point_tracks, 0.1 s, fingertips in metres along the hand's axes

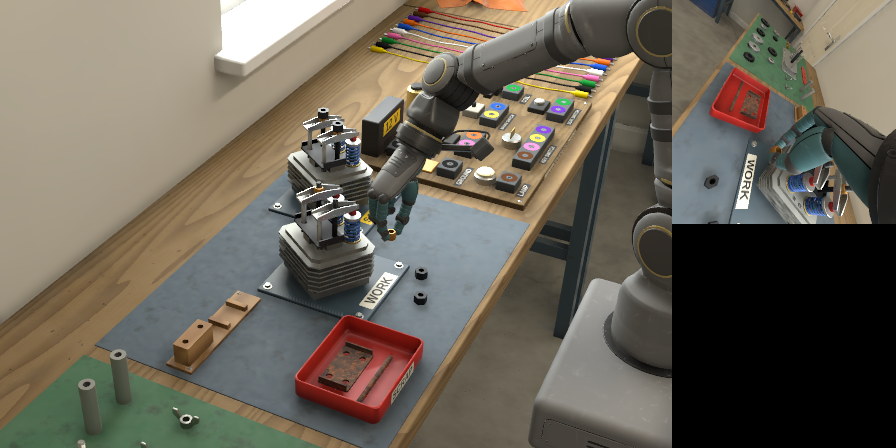R 75 9 1362, -1 83 55, -79 33 -52, 2, tips 13 28 104, 13 49 106, 6 37 54. Base. Camera 887, 2 -83 -55
0: (394.0, 153.0, 1.296)
1: (396.1, 227.0, 1.367)
2: (383.6, 232.4, 1.356)
3 thumb: (0.013, 0.028, 0.104)
4 index: (0.013, 0.049, 0.106)
5 middle: (0.006, 0.037, 0.054)
base: (0.000, 0.000, 0.000)

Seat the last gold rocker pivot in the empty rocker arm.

0: (361.4, 119.2, 1.296)
1: (364.9, 195.5, 1.367)
2: (352.6, 199.5, 1.358)
3 thumb: (0.014, 0.037, 0.102)
4 index: (0.015, 0.040, 0.103)
5 middle: (0.006, 0.038, 0.053)
